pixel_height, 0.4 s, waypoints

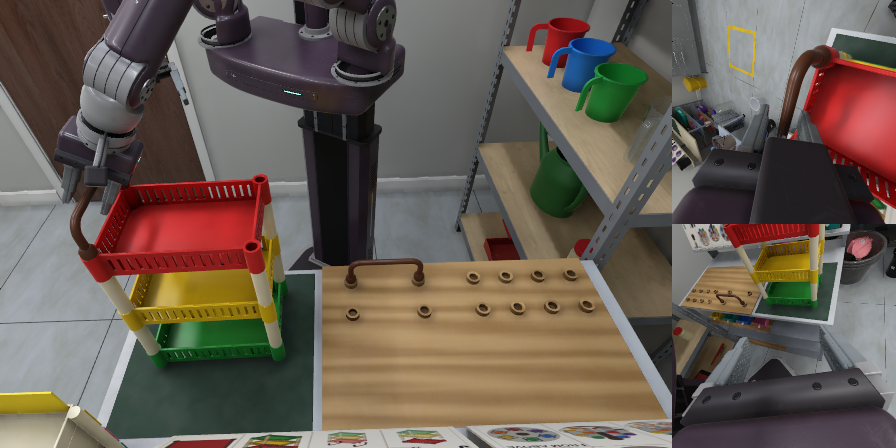R -406 479 865, 39 59 -71, -91 10 -41, 94. L -386 418 482, -53 85 -3, 84 53 4, 42. Base. Camera 803, -2 71 71, 100 3 0

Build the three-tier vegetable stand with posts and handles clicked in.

R161104325500500500500 L110177417501495500500 B500500500
